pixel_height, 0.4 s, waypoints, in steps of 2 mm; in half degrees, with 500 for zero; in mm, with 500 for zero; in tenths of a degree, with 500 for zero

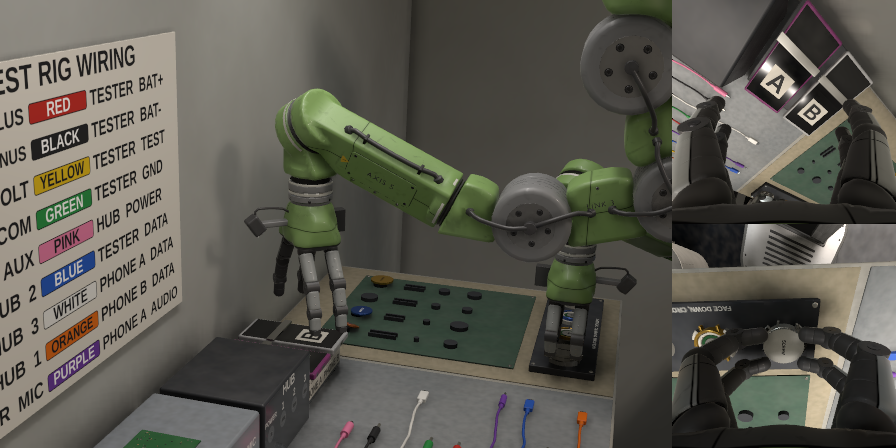R 359 587 1314, 0 100 0, -31 0 -95, 29, tips 19 -23 130, 18 22 130, -18 22 131, -18 -23 131. L -27 480 1218, 0 100 1, -37 -1 93, 126, tips 18 74 147, 18 -74 147, -18 -74 147, -18 74 147. Base. Camera 1412, 1 29 96, 100 -2 0

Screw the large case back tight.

R564352412500513499485t500503499i500494497m500492497r500509497 L308303466500500500500
